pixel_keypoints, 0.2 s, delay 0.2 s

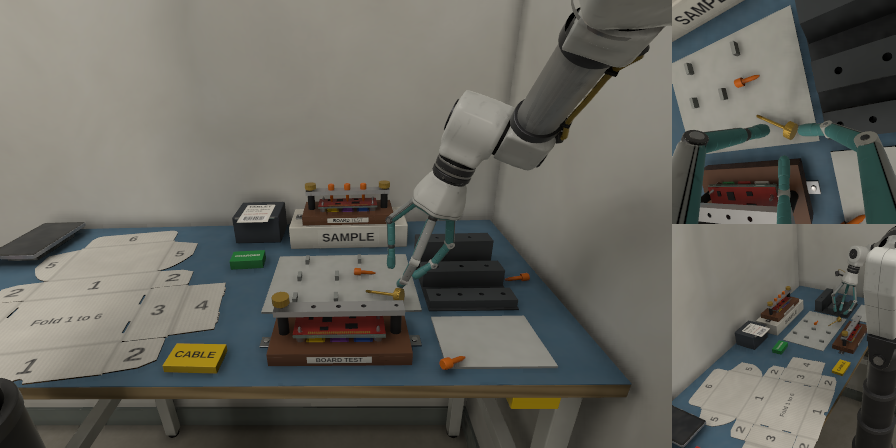R 124 90 695, -26 80 54, 66 55 -51, 41, tips 0 -27 199, 23 13 199, -24 14 199. Base. Camera 435, -4 -91 -41

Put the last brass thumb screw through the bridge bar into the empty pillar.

R604502503554554493579588515t500500500i500500500m499499500 B500500500
